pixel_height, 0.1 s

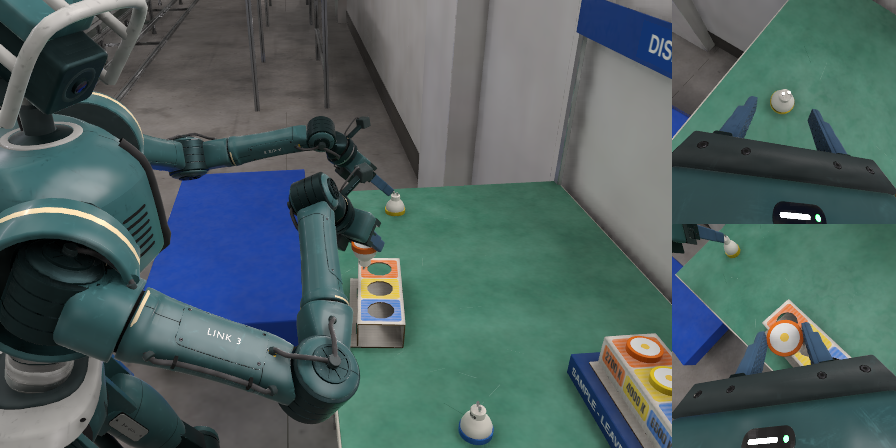R 41 560 942, 40 72 57, 82 -1 -57, 48. L 92 617 1304, 64 71 29, 40 1 -91, 72. Base. Camera 704, -1 49 87, 100 2 0

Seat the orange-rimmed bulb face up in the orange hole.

R366240139500500500492 L381184080500500500493 B500500500
